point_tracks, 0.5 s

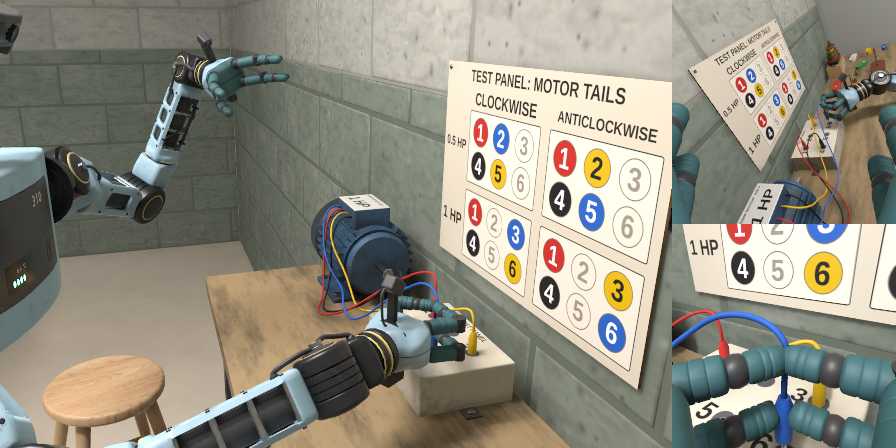R 142 123 826, 67 -21 72, 75 19 -64, 0, tips 19 -5 107, 19 6 108, -19 10 107, -19 -10 107. L -153 -253 1117, 65 30 -70, -71 57 -41, 112, tips 19 66 131, 19 -66 131, -19 -66 131, -19 66 131. Base. Camera 1308, 0 -95 -30
0: (386.0, 346.0, 0.740)
1: (433.6, 312.3, 0.832)
2: (446.3, 316.6, 0.819)
3: (0.019, -0.005, 0.107)
4: (0.019, 0.006, 0.108)
5: (-0.019, 0.010, 0.107)
6: (-0.019, -0.010, 0.107)
10: (217.3, 75.9, 1.201)
11: (222.8, 102.1, 1.089)
12: (278.0, 67.4, 1.144)
13: (0.019, 0.066, 0.131)
14: (0.019, -0.066, 0.131)
15: (-0.019, -0.066, 0.131)
16: (-0.019, 0.066, 0.131)
base: (0.000, 0.000, 0.000)

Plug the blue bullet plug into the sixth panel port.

0: (385.4, 362.3, 0.746)
1: (432.8, 327.2, 0.838)
2: (445.3, 331.7, 0.825)
3: (0.019, 0.006, 0.098)
4: (0.019, -0.011, 0.092)
5: (-0.019, -0.006, 0.093)
6: (-0.019, 0.006, 0.093)
10: (217.0, 75.8, 1.201)
11: (222.5, 102.1, 1.090)
12: (277.7, 67.2, 1.144)
